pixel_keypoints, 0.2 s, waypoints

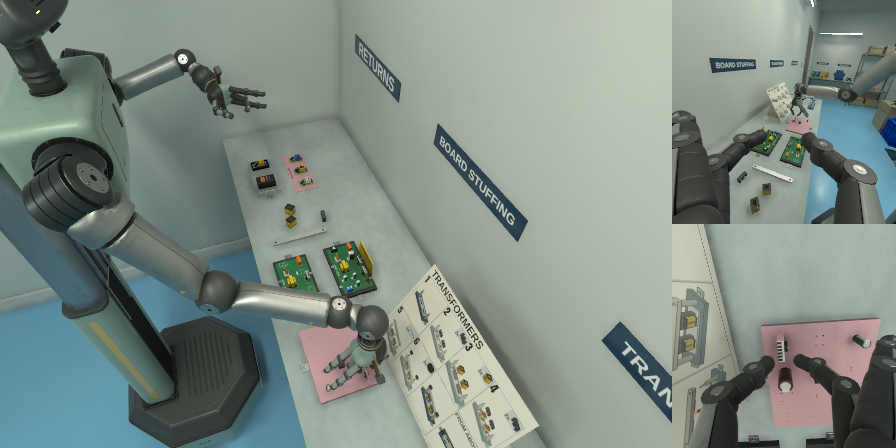R 81 380 1096, 0 68 73, -94 25 -23, 21, tips 0 -20 145, 23 101 131, 0 19 147, -23 102 129. L -312 -358 1310, 62 63 -46, -78 46 -42, 39, tips 0 29 145, 23 -99 132, 0 -28 146, -23 -99 132. Base. Camera 1125, 0 -68 -73

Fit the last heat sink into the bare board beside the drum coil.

R533683501538709501521718500t500500500i500502498m500500500r500500499 L384304500393337498411326501t500501500i500496496m500500500r500496496 B500500500
